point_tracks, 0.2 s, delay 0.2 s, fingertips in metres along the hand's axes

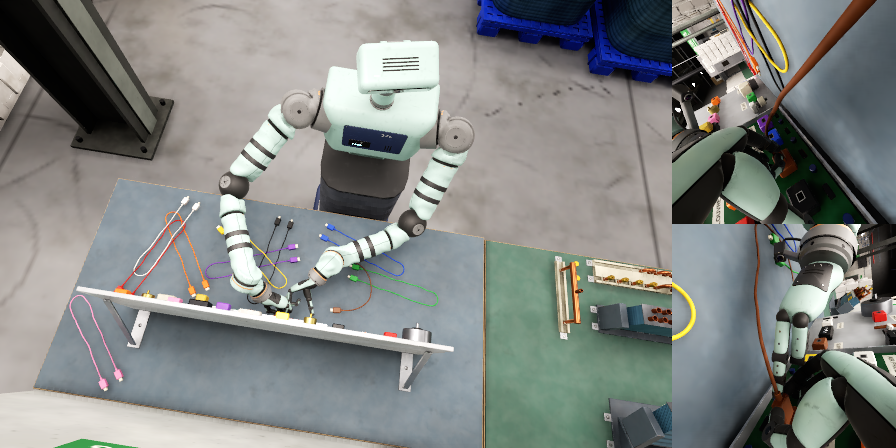R -187 292 1197, -14 75 65, 99 15 4, 6, tips 15 26 91, 15 52 91, 5 38 53. L -127 282 1200, -11 99 -1, 99 11 3, 63, tips 13 11 103, 15 -93 102, 5 -37 62. Base. Camera 1290, 6 -35 -93
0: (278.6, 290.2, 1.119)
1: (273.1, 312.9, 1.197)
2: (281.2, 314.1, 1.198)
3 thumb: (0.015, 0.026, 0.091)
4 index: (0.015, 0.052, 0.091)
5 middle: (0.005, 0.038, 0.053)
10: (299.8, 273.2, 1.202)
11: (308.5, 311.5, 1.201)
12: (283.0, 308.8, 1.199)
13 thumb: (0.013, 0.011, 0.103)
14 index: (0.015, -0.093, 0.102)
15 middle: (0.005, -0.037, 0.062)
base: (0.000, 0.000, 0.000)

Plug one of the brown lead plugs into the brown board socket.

0: (278.7, 290.3, 1.119)
1: (274.1, 313.1, 1.197)
2: (280.3, 314.0, 1.197)
3 thumb: (0.015, 0.037, 0.085)
4 index: (0.017, 0.041, 0.085)
10: (299.6, 273.5, 1.201)
11: (308.8, 311.5, 1.201)
12: (284.2, 309.7, 1.198)
13 thumb: (0.013, 0.010, 0.103)
14 index: (0.011, -0.085, 0.104)
